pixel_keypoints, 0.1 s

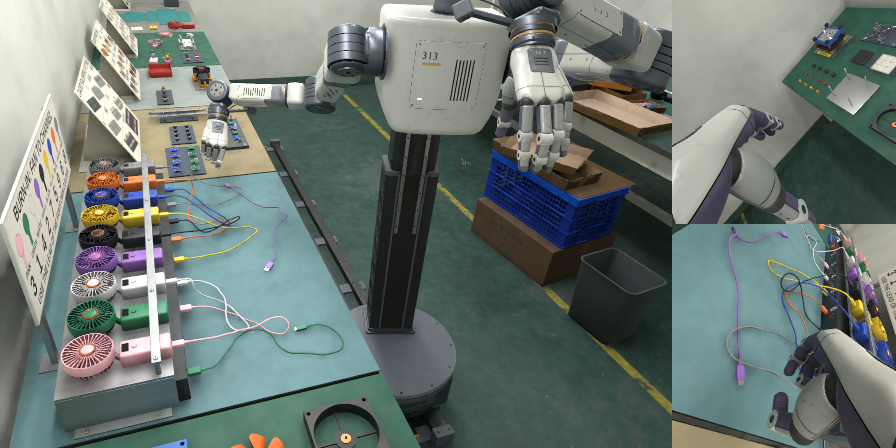R -374 -183 1592, -25 84 48, 18 53 -83, 11, tips 17 29 106, 18 65 108, 6 44 74, -10 40 66, -21 39 60. L 262 -115 747, -5 84 54, -4 -54 84, 96, tips 15 12 123, 21 -106 124, 4 -106 125, -13 -107 122, -28 -104 102. Base. Camera 791, 5 -84 -54

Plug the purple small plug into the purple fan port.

R385358502380409500380413505t500500500i500500500m500500500l500500500 L697260500 B500500500
